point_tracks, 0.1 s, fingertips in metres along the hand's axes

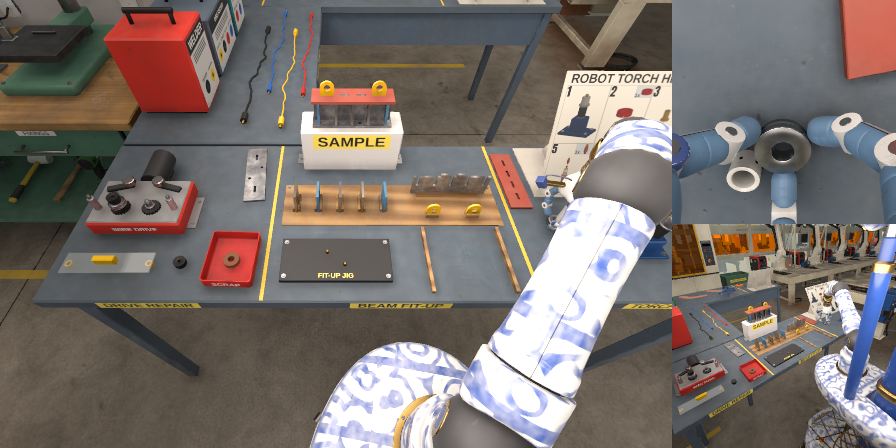R 542 -11 812, 0 59 81, 66 -61 44, 36, tips 0 -26 146, 22 13 146, -23 13 146. Base. Camera 1522, 0 -59 -81
0: (585.4, 185.2, 0.715)
1: (551.5, 225.5, 0.800)
2: (559.7, 211.9, 0.825)
3 thumb: (0.000, -0.026, 0.146)
4 index: (0.022, 0.013, 0.146)
5 middle: (-0.023, 0.013, 0.146)
base: (0.000, 0.000, 0.000)

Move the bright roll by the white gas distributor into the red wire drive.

0: (585.2, 185.1, 0.716)
1: (552.9, 223.1, 0.804)
2: (558.2, 214.2, 0.820)
3 thumb: (0.000, -0.015, 0.142)
4 index: (0.008, 0.005, 0.140)
5 middle: (-0.009, 0.005, 0.140)
